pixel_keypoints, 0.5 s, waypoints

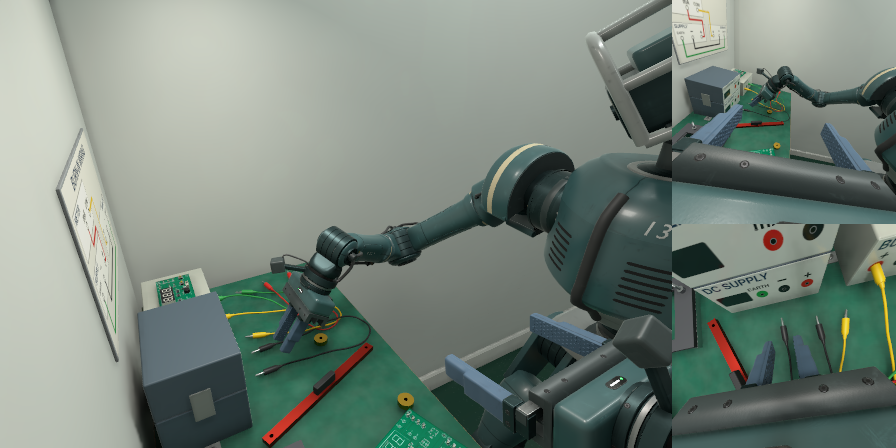R -100 222 746, -49 86 12, -46 -37 80, 27. L 169 125 397, -45 -18 88, 88 -24 40, 110. Base. Camera 586, -2 -90 -43

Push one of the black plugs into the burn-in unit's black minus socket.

R466624508441714509433690509 L793791502706649502615720502 B500500500
